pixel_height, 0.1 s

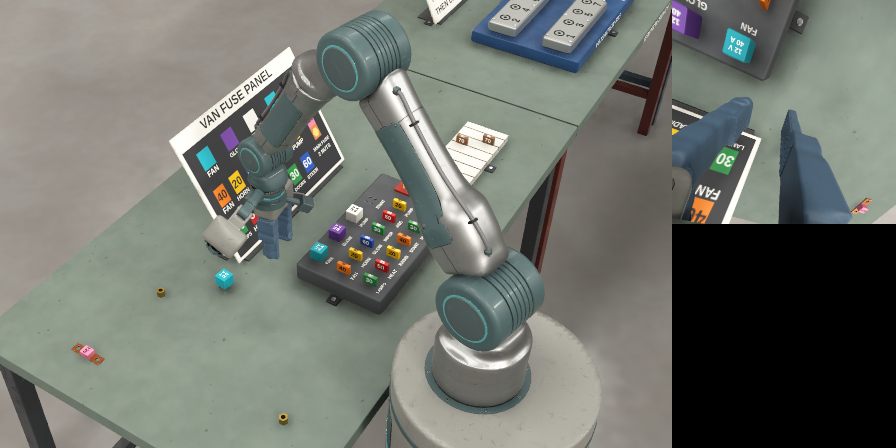R -120 1242 1300, 1 100 1, -41 1 -91, 38. Base. Camera 1346, 0 67 74, 100 0 0

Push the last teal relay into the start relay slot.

R258254105500451500500 B500500500
